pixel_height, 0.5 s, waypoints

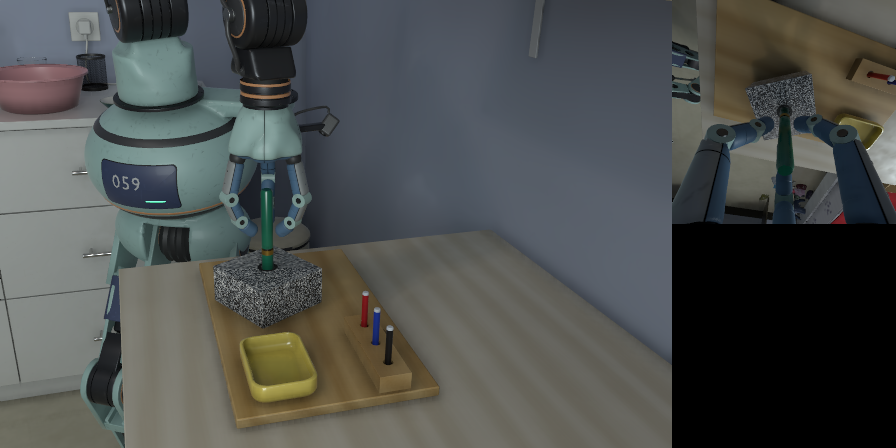R -79 321 785, -1 100 0, 5 0 -100, 27, tips 0 -22 147, 19 11 147, -19 11 147. Base. Camera 446, 1 38 93, 100 -2 0

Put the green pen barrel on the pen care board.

R266218128500636500501t500499500i500500500m499500500 B500500500
